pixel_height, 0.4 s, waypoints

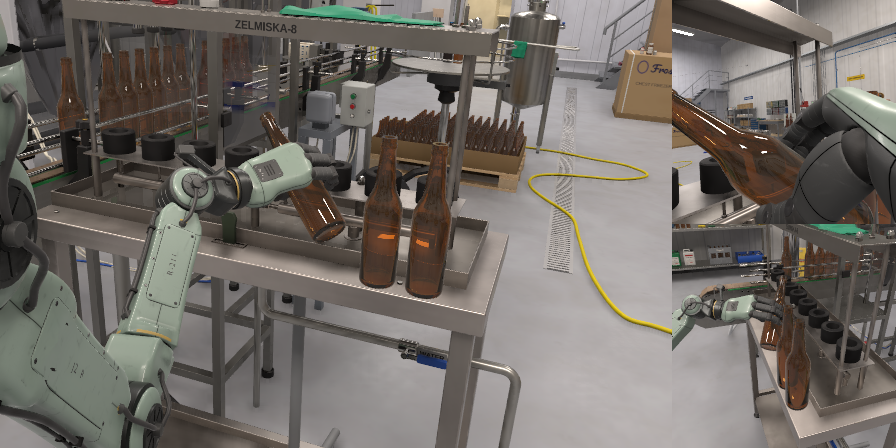R -42 338 1078, 33 50 80, 80 -60 5, 61, tips 19 15 149, 27 94 150, 5 95 150, -16 93 145. Camera 498, 2 36 93, 100 -6 0

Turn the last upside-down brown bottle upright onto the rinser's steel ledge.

R302188147526498522485t502522497i500489499m500494499r501496500
